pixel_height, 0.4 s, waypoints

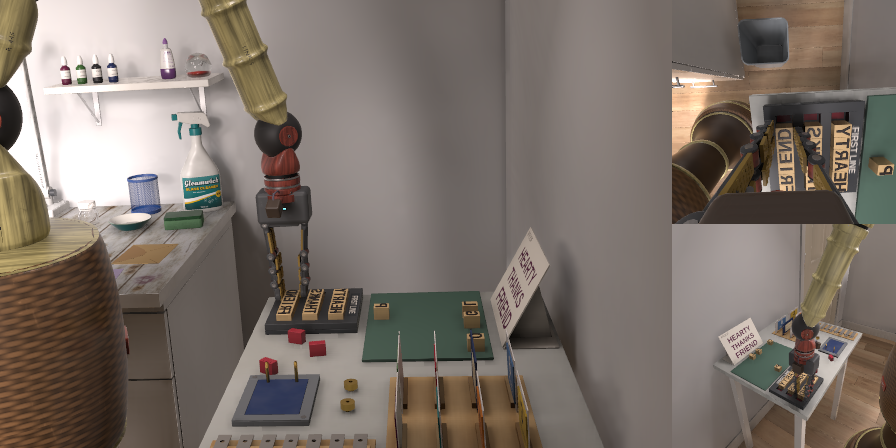R -111 507 1438, 1 100 0, 100 -1 -10, 30. Base. Camera 550, -2 27 96, 100 6 0

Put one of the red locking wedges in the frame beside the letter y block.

R290277058500500500500 B500500500
